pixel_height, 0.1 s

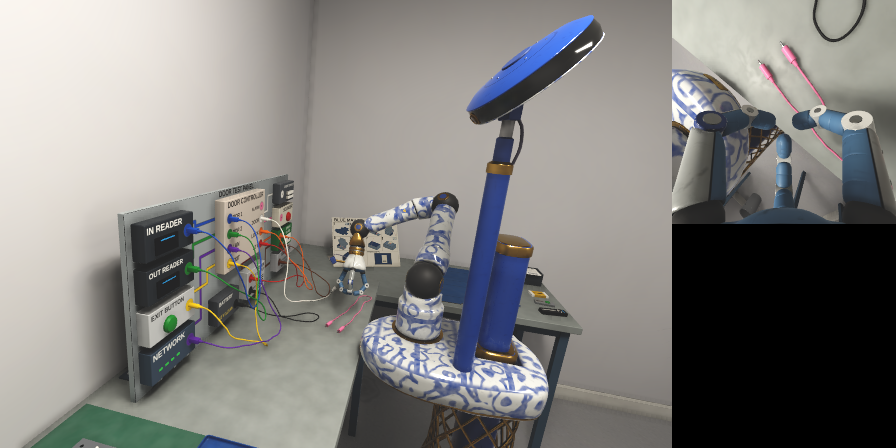R 98 564 1210, -8 90 -42, 17 43 89, 22, tips 0 -19 133, 16 10 133, -16 10 132. Base. Camera 663, 2 24 97, 100 -8 0

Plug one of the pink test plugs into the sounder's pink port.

R342301074490527503501t500500501i501501500m499501500
